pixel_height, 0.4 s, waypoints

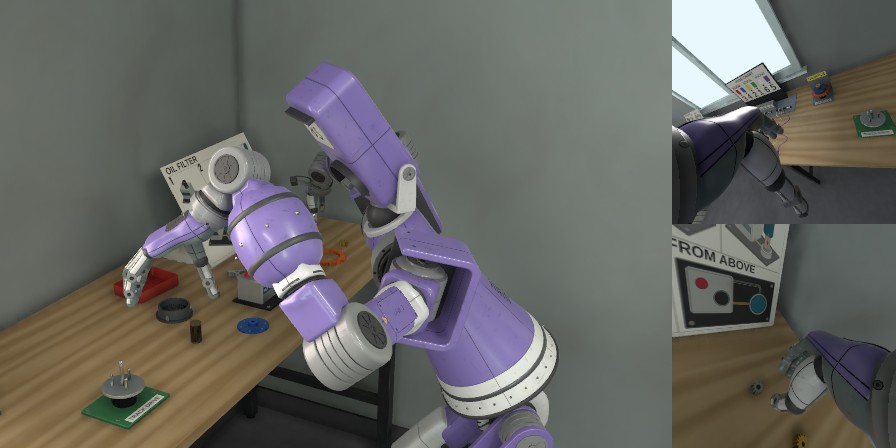R -57 870 2273, 0 100 0, -14 0 99, 34, tips 15 22 124, 24 71 125, 6 71 125, -10 40 66. L -238 553 1138, 0 100 0, 100 0 6, 96, tips 15 12 123, 21 -106 124, 4 -106 125, -13 -107 122. Base. Camera 933, 0 36 93, 100 -1 0

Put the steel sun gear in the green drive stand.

R305232026500500500500t500500500i500499500m500500500r500500499 L173291380 B500500500
